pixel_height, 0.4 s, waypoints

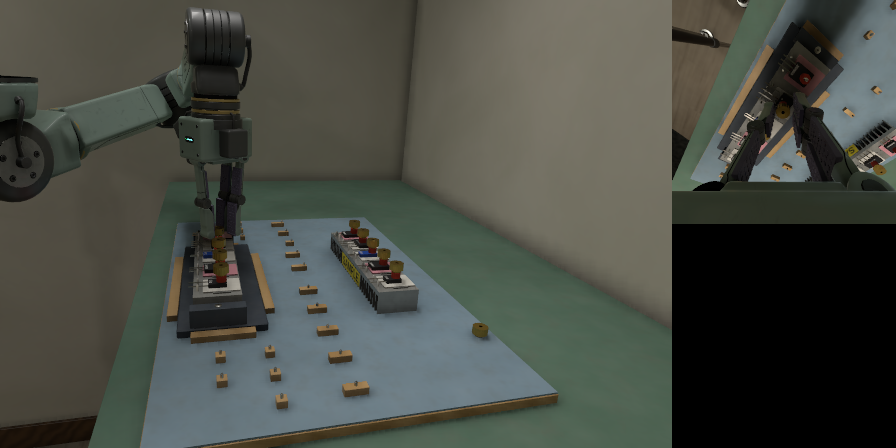R -158 204 643, -1 100 0, 64 0 77, 23. Base. Camera 292, 1 29 96, 100 -5 0

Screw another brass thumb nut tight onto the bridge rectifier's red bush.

R217222087500399500500 B500500500
